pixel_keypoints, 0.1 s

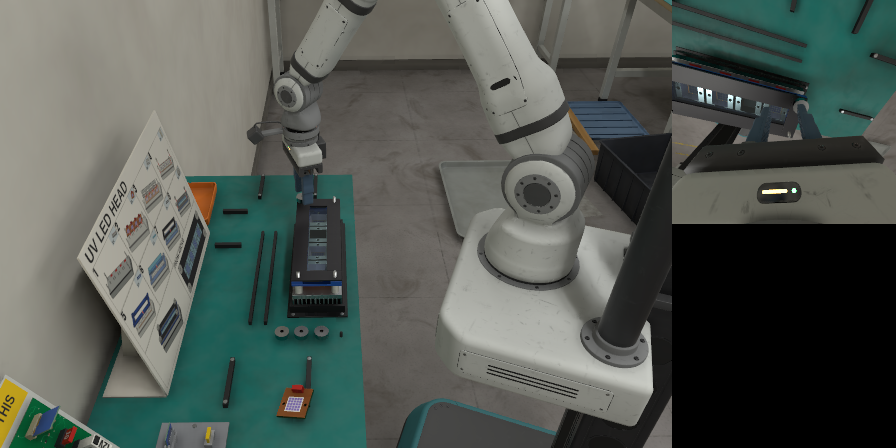R -65 -65 1187, 1 79 61, -35 -57 75, 38. Base. Camera 1600, -1 -79 -61

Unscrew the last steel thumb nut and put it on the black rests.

R463368520464456518468433520 B500500500
